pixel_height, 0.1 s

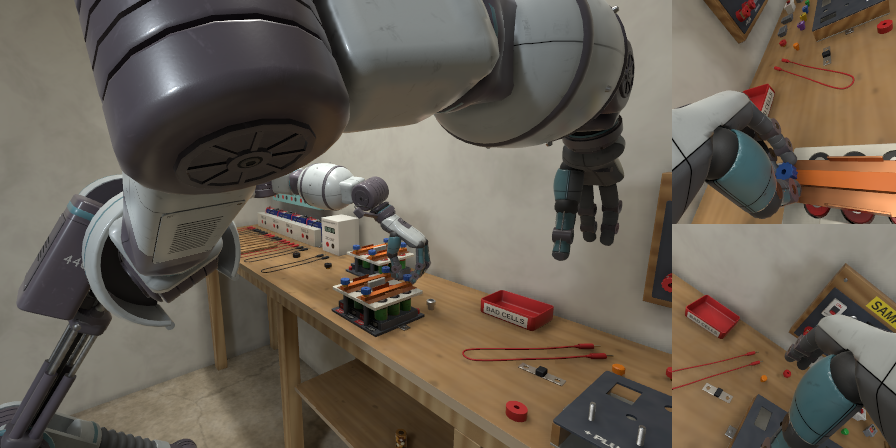R 376 152 552, 0 100 0, 78 0 62, 119, tips 21 -14 152, 30 130 154, 6 130 155. L 190 353 971, 0 100 1, -91 -1 40, 13, tips 25 -40 153, 34 -76 155, 8 -70 153. Base. Camera 464, -1 20 98, 100 3 0

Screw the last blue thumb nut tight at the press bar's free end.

R579240312500500500500i500500500m500500500 L407274112499535501487t495481493i498513496m500506497 B500500500
